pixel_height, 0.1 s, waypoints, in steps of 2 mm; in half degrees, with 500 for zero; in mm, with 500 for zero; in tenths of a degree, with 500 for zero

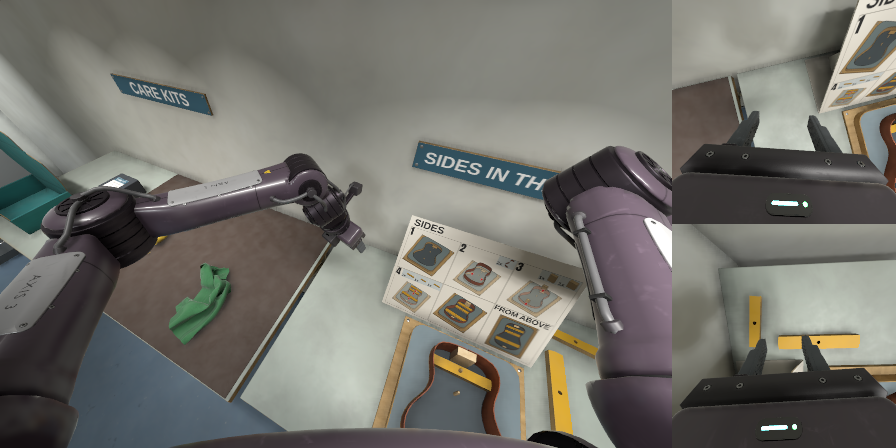R 626 595 156, 16 99 -6, -40 1 -92, 50. L 39 511 412, 31 90 31, 71 0 -71, 70. Base. Camera 1563, 0 73 68, 100 0 0

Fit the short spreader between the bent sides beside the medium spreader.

R614341476497510495500 L349239526 B500500500
